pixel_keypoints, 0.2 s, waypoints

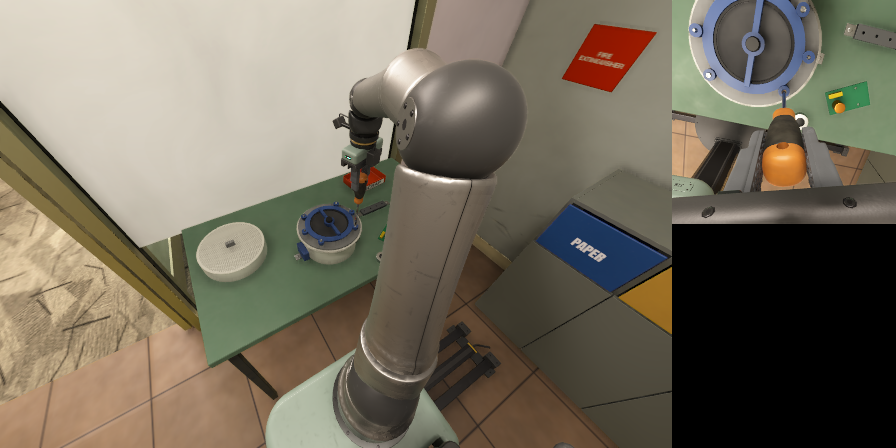R 66 -115 689, 0 68 73, 67 -54 51, 31. Base. Camera 723, 0 -68 -73

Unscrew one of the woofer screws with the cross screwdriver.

R526379503522445502524431504
